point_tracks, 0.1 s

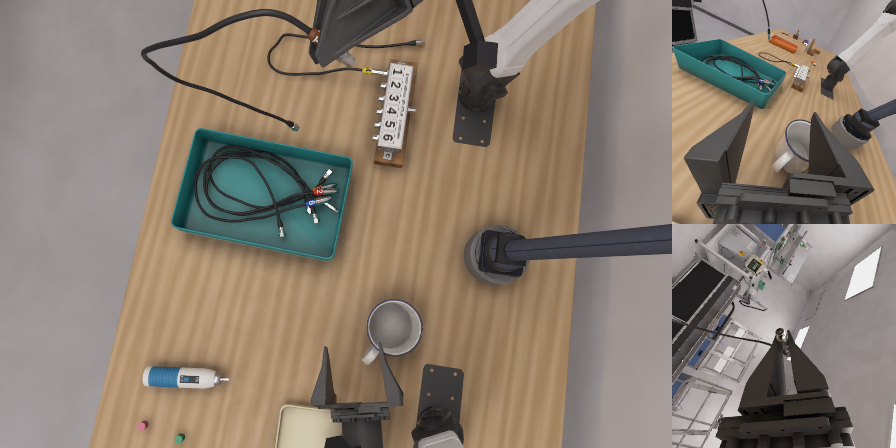R -8 -138 372, -77 63 -4, 42 45 -79, 10. L 24 183 660, -6 -94 33, 99 -10 -13, 75. Camera 1628, -1 -17 -99
0: (440.1, -41.8, 0.377)
1: (318.1, 46.9, 0.384)
2: (333.2, 52.9, 0.360)
10: (358.5, 445.2, 0.621)
11: (385.8, 349.7, 0.654)
12: (319.4, 354.4, 0.667)

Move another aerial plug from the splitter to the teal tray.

0: (476.3, -34.9, 0.367)
1: (360.5, 66.9, 0.371)
2: (372.5, 69.8, 0.354)
10: (358.5, 445.3, 0.621)
11: (385.6, 349.8, 0.654)
12: (319.2, 354.6, 0.667)
